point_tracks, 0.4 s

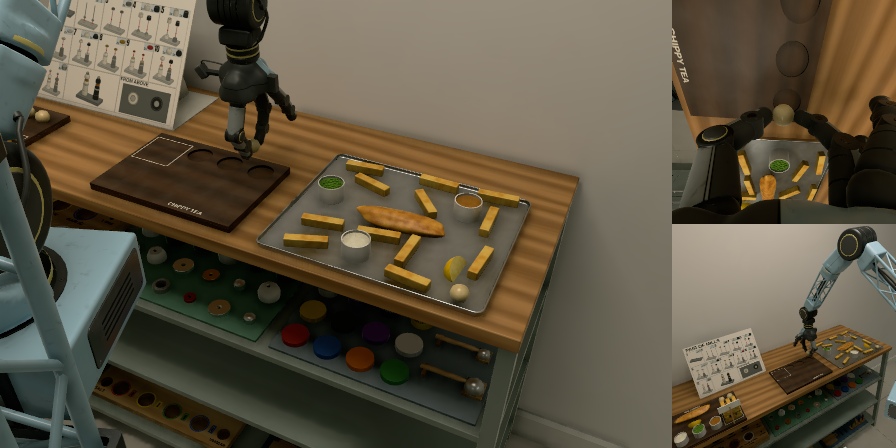R -164 -164 1306, 1 78 63, 39 -58 71, 27, tips 0 -28 176, 30 113 165, 0 23 178, -30 114 165. Camera 1600, 1 -80 -60
0: (245.6, 84.8, 1.230)
1: (245.9, 146.0, 1.289)
2: (257.4, 134.1, 1.323)
3: (0.000, -0.028, 0.176)
4: (0.030, 0.113, 0.165)
5: (0.000, 0.023, 0.178)
6: (-0.030, 0.114, 0.165)

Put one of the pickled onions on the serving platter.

0: (181.3, 87.5, 1.221)
1: (186.4, 147.1, 1.285)
2: (195.9, 139.0, 1.308)
3: (0.000, -0.025, 0.175)
4: (0.030, 0.113, 0.166)
5: (0.000, 0.020, 0.177)
6: (-0.030, 0.114, 0.166)
